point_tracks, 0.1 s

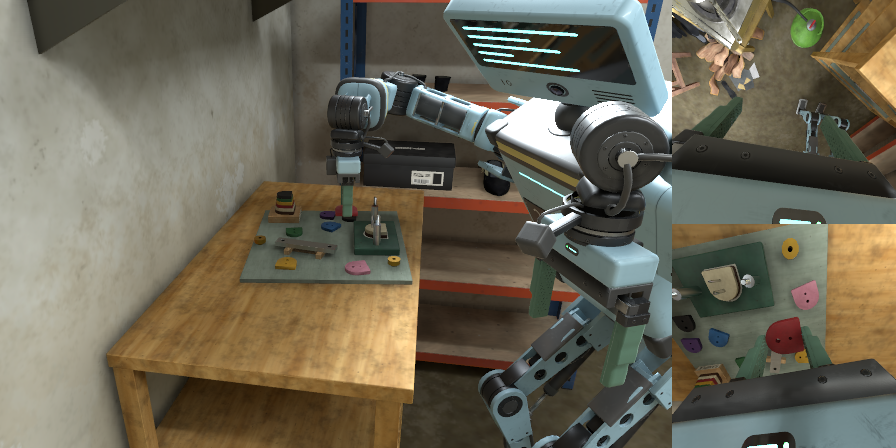R 23 -40 1164, -1 92 40, 5 40 -92, 47. L 252 120 554, 0 92 40, -25 -39 89, 110. Base. Camera 575, 0 -92 -40
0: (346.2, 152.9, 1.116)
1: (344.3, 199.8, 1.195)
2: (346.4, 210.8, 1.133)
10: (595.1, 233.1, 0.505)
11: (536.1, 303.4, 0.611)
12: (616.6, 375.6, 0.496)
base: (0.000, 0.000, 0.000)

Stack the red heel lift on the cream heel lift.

0: (354.5, 149.8, 1.140)
1: (347.5, 196.9, 1.213)
2: (359.8, 205.6, 1.162)
10: (595.0, 232.8, 0.506)
11: (536.1, 303.3, 0.612)
12: (616.6, 375.3, 0.496)
